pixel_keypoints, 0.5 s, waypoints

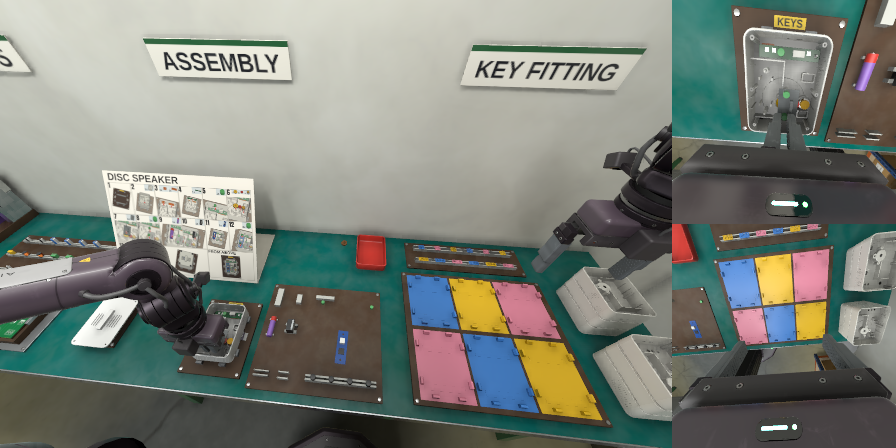R 393 70 409, 0 70 71, 99 8 -8, 110. L -280 275 571, 0 71 71, 100 7 -7, 8. Base. Camera 645, 0 -70 -71

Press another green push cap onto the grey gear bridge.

R805481498 L354646501384682500367680502 B500500500
